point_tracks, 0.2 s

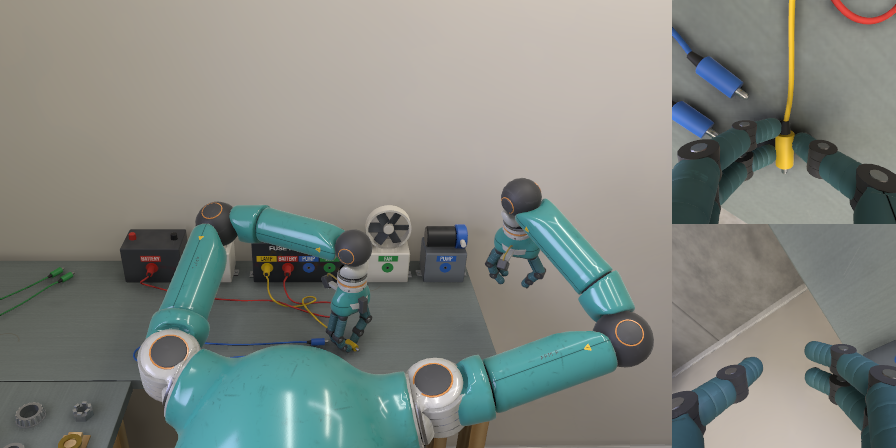R 376 114 1342, 14 70 70, -86 -27 44, 32, tips 0 -25 145, 12 24 147, -12 24 146. L 28 246 1346, -3 85 52, 76 -32 56, 9, tips 0 15 145, 12 -10 146, -12 -13 146. Base. Camera 905, 1 -86 -50
0: (516.5, 238.3, 1.257)
1: (525.2, 280.8, 1.331)
2: (501.1, 273.1, 1.353)
3: (0.000, -0.025, 0.145)
4: (0.012, 0.024, 0.147)
5: (-0.012, 0.024, 0.146)
10: (350.3, 294.3, 1.284)
11: (353.2, 336.6, 1.355)
12: (343.0, 342.3, 1.338)
13: (0.000, 0.015, 0.145)
14: (0.012, -0.010, 0.146)
15: (-0.012, -0.013, 0.146)
base: (0.000, 0.000, 0.000)

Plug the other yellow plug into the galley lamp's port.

0: (516.5, 238.3, 1.258)
1: (525.3, 280.7, 1.331)
2: (501.1, 273.1, 1.354)
3: (0.000, -0.026, 0.146)
4: (0.012, 0.025, 0.147)
10: (350.3, 294.4, 1.284)
11: (351.7, 337.6, 1.352)
12: (344.6, 341.6, 1.341)
13: (0.000, 0.003, 0.140)
14: (0.012, -0.002, 0.142)
15: (-0.012, -0.006, 0.143)
